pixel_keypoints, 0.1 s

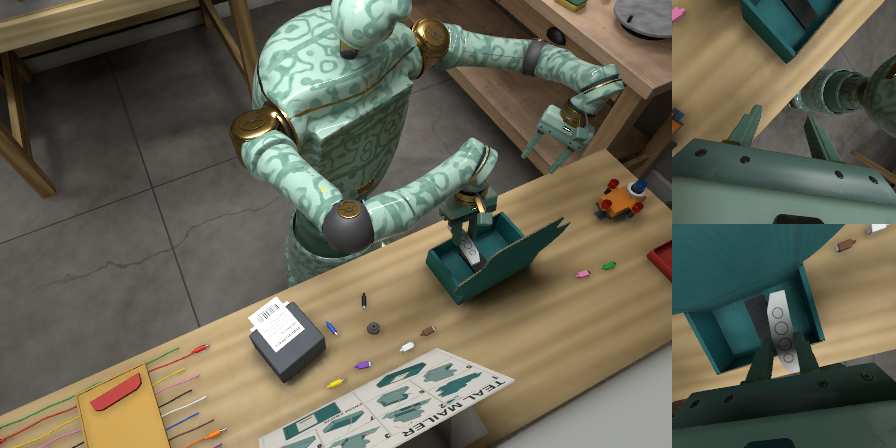R 287 27 1050, 10 71 70, -93 33 -19, 29. L 484 -151 1114, -29 65 70, -84 -53 14, 60. Base. Camera 1027, -2 -54 -84

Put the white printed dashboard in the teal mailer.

R651446518653500517639510517 L733343500686391500716417500 B500500500
